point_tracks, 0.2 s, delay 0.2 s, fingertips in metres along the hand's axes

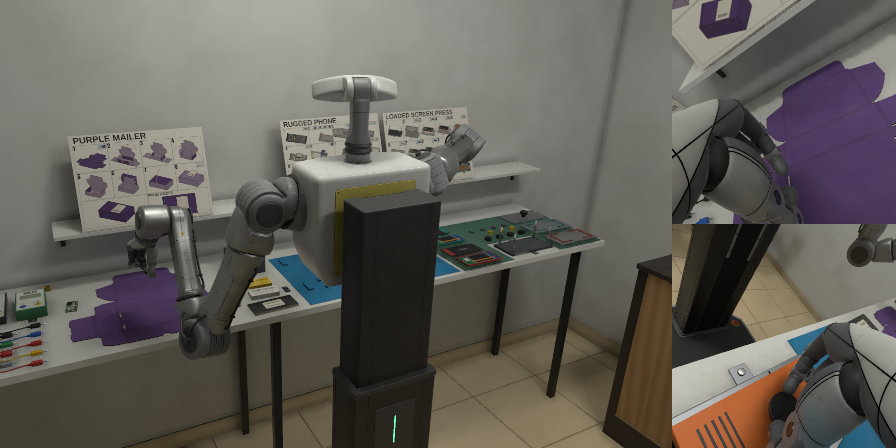R 154 159 2021, -2 93 36, -56 29 -78, 17, tips 16 27 122, 18 72 123, 7 48 72, -11 46 63. L -547 146 1674, -2 94 35, 65 28 -70, 4, tips 17 -36 122, 19 -66 124, 7 -47 81, -11 -43 71. Base. Camera 896, 2 -93 -35
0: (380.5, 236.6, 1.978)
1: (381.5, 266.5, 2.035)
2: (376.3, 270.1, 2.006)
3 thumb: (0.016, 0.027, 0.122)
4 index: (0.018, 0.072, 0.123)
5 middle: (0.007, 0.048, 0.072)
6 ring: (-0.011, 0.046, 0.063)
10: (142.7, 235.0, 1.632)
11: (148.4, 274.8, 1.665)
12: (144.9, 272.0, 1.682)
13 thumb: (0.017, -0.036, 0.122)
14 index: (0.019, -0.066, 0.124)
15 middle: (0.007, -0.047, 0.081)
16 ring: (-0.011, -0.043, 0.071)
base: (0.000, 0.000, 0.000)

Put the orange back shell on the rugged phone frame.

0: (381.5, 236.8, 1.977)
1: (381.4, 267.3, 2.029)
2: (378.5, 269.6, 2.012)
3 thumb: (0.015, 0.030, 0.121)
4 index: (0.018, 0.070, 0.122)
6 ring: (-0.011, 0.045, 0.064)
14 index: (0.019, -0.066, 0.123)
15 middle: (0.007, -0.046, 0.080)
16 ring: (-0.011, -0.043, 0.072)
